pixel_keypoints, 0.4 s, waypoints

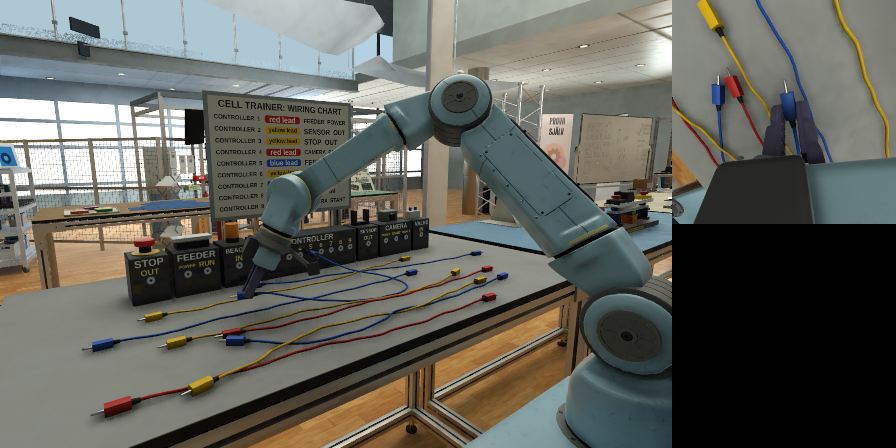R -160 123 704, -43 90 0, -32 -15 94, 12. Base. Camera 293, -1 -99 -17

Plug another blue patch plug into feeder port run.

R425476496397560537401556521
